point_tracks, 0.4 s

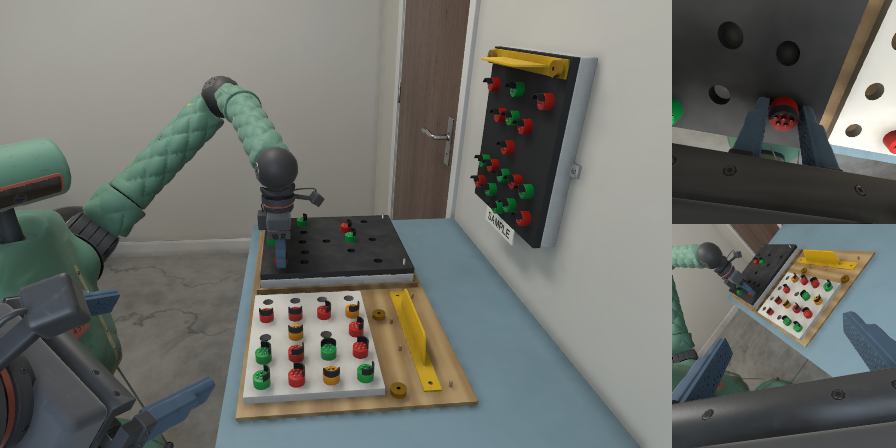R -157 102 381, 34 2 94, 78 55 -29, 110. L -121 77 1019, 0 91 41, 9 41 -91, 30. Base. Camera 561, 1 -91 -41
0: (-2.5, 392.8, 0.268)
1: (97.6, 298.3, 0.400)
2: (200.9, 396.4, 0.362)
10: (277.8, 207.5, 0.969)
11: (280.4, 262.7, 0.996)
12: (280.9, 252.1, 1.041)
base: (0.000, 0.000, 0.000)

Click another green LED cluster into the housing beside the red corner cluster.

0: (-2.9, 393.0, 0.268)
1: (97.3, 298.4, 0.400)
2: (200.5, 396.5, 0.362)
10: (277.7, 206.5, 0.969)
11: (280.1, 262.6, 0.992)
12: (280.8, 250.4, 1.044)
